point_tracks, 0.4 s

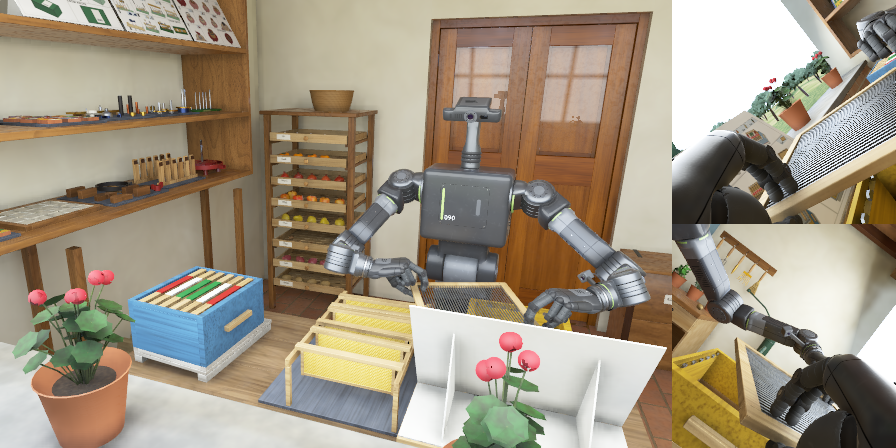R 212 178 1284, 63 77 11, 75 -58 -32, 18, tips 15 36 123, 24 68 125, 6 69 124, -10 43 56, -22 41 51. L 453 234 1087, -62 78 12, 77 56 30, 17, tips 15 -36 123, 24 -68 125, 6 -69 124, -11 -43 56, -22 -42 51. Base. Camera 785, 1 -96 -27
0: (386.7, 255.5, 1.271)
1: (408.9, 293.4, 1.290)
2: (420.4, 285.8, 1.278)
3: (0.015, 0.036, 0.123)
4: (0.024, 0.068, 0.125)
5: (0.006, 0.069, 0.124)
6: (-0.010, 0.043, 0.056)
7: (-0.022, 0.041, 0.051)
10: (571.6, 286.0, 1.073)
11: (541.0, 330.6, 1.093)
12: (530.4, 322.4, 1.082)
13: (0.015, -0.036, 0.123)
14: (0.024, -0.068, 0.125)
15: (0.006, -0.069, 0.124)
16: (-0.011, -0.043, 0.056)
17: (-0.022, -0.042, 0.051)
base: (0.000, 0.000, 0.000)

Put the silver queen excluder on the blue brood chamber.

0: (387.3, 255.2, 1.270)
1: (411.6, 291.8, 1.288)
2: (418.4, 287.3, 1.280)
3: (0.014, 0.046, 0.119)
4: (0.024, 0.066, 0.124)
5: (0.006, 0.067, 0.123)
6: (-0.011, 0.043, 0.055)
7: (-0.021, 0.041, 0.051)
10: (571.2, 285.6, 1.074)
11: (538.8, 328.7, 1.092)
12: (532.5, 323.9, 1.085)
13: (0.018, -0.047, 0.119)
14: (0.023, -0.064, 0.124)
15: (0.006, -0.068, 0.124)
16: (-0.010, -0.042, 0.056)
17: (-0.021, -0.041, 0.051)
base: (0.020, -0.115, -0.038)
